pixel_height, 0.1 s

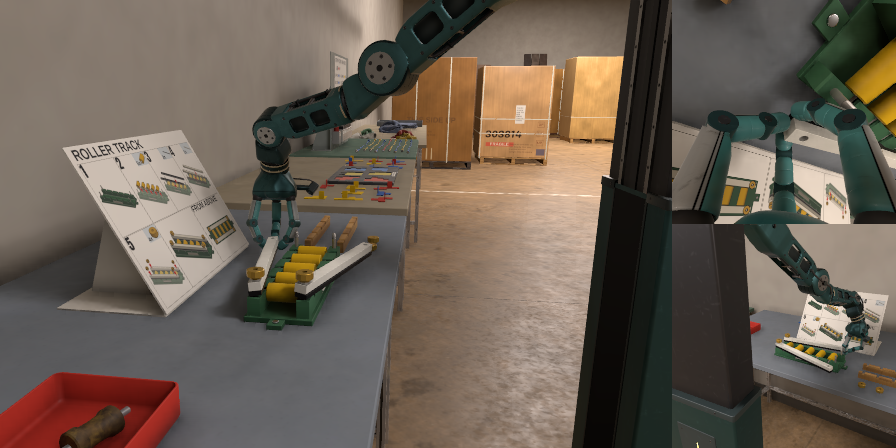R -129 309 1116, -1 97 -23, 2 -23 -97, 8, tips 0 -2 143, 15 8 151, -16 9 151. Base. Camera 349, 0 23 97, 100 0 0

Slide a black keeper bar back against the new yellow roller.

R273242040500500500492t500499501i476487484m525486483 B500500500
